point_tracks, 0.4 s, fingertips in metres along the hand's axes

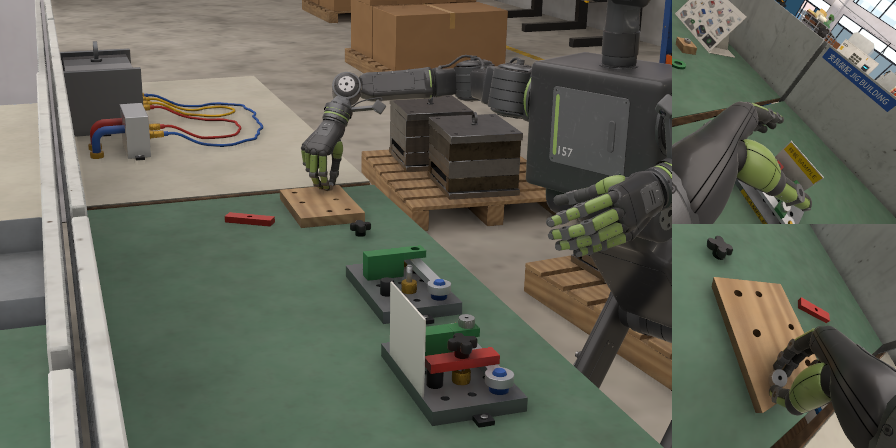R -20 -94 2322, 1 94 33, -56 28 -78, 17, tips 15 28 124, 24 60 125, 7 59 125, -10 41 64, -21 39 58. L 306 -16 1399, -91 23 34, 26 -31 91, 96, tips 15 12 123, 21 -106 124, 4 -106 125, -13 -107 122, -28 -104 102. Base. Camera 710, -1 -94 -33
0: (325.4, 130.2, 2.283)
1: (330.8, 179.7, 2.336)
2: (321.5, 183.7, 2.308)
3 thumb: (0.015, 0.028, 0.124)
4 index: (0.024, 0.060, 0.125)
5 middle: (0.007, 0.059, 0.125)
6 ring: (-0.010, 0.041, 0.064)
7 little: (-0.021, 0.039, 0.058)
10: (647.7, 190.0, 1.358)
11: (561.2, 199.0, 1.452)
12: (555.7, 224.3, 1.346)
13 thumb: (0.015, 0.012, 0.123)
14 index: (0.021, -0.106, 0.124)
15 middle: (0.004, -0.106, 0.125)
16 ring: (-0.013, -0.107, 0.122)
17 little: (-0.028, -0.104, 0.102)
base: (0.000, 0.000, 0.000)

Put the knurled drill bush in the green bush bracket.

0: (327.4, 117.0, 2.262)
1: (329.8, 167.7, 2.312)
2: (324.4, 170.1, 2.295)
3 thumb: (0.016, 0.036, 0.122)
4 index: (0.023, 0.057, 0.124)
5 middle: (0.006, 0.053, 0.123)
6 ring: (-0.010, 0.040, 0.060)
7 little: (-0.020, 0.039, 0.055)
10: (648.0, 190.1, 1.357)
11: (561.5, 198.9, 1.451)
12: (556.0, 224.3, 1.346)
